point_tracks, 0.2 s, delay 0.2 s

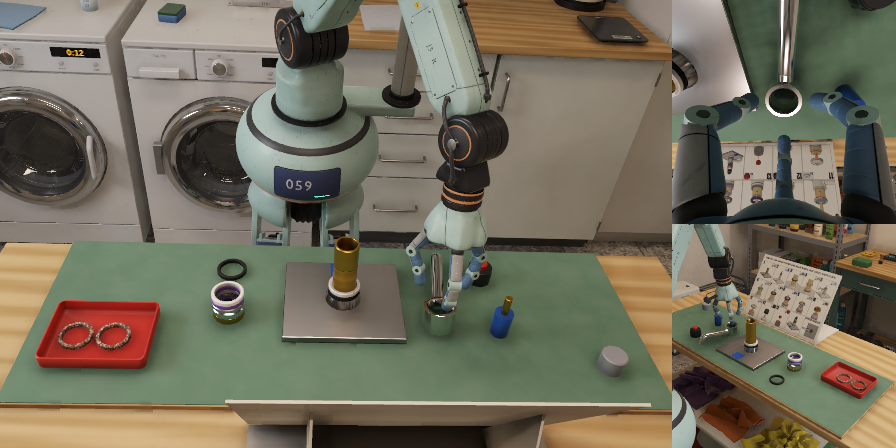R 173 100 974, -7 87 48, 85 31 -43, 65, tips 0 -40 147, 35 20 147, -35 20 147. Base. Camera 764, 5 -79 -62
0: (456.4, 219.5, 0.916)
1: (419.4, 276.2, 0.992)
2: (468.7, 295.0, 0.956)
3: (0.000, -0.040, 0.147)
4: (0.035, 0.020, 0.147)
5: (-0.035, 0.020, 0.147)
base: (0.000, 0.000, 0.000)

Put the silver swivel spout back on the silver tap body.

0: (455.6, 225.1, 0.923)
1: (419.4, 281.4, 0.999)
2: (468.0, 300.5, 0.961)
3: (0.000, -0.041, 0.147)
4: (0.036, 0.020, 0.147)
